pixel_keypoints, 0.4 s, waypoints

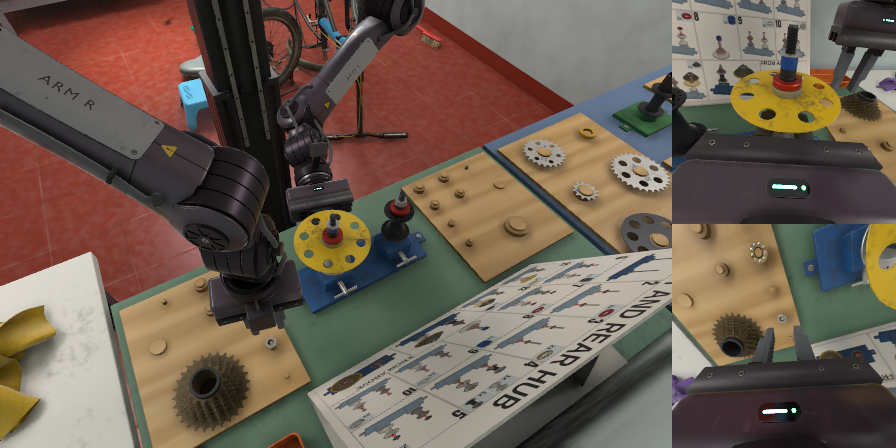R -102 146 585, 0 61 79, 96 -21 16, 27. L -6 43 664, 24 88 -41, -97 19 -15, 24. Base. Camera 653, 0 -61 -80

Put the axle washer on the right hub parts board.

R423511394420586423453592402 L480447500490539502501535497 B500500500
